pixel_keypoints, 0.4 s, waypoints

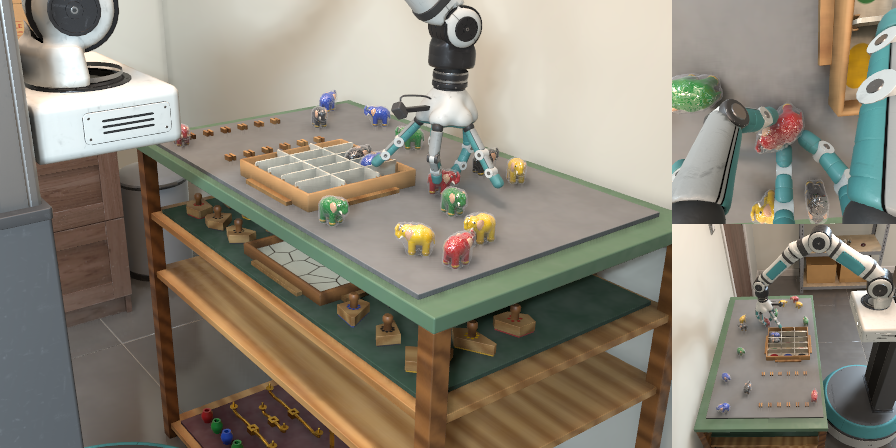R 184 -91 1463, -4 93 36, 42 -31 85, 31, tips 0 -23 147, 109 -35 133, 14 19 146, -14 19 147, -108 -35 133. Base. Camera 522, 0 -92 -38

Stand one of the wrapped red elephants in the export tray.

R610319499600424504607416495t500504499i495501504m499498499r502497499l501500500 B500500500
